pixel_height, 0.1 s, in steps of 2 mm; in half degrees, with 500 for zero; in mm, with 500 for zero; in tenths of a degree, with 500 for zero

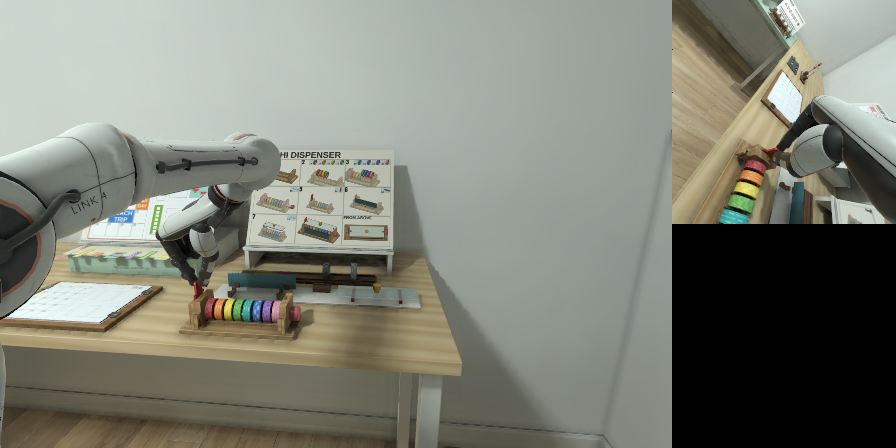R -289 288 680, -3 96 28, -99 -8 15, 0, tips 22 54 176, 23 74 179, 10 64 89, -15 61 79, -31 60 72. Base. Camera 1169, 0 25 97, 100 1 0

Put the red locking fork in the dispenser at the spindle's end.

R196280437t503515495i503484494m500500500r500501500l501500500 B500500500
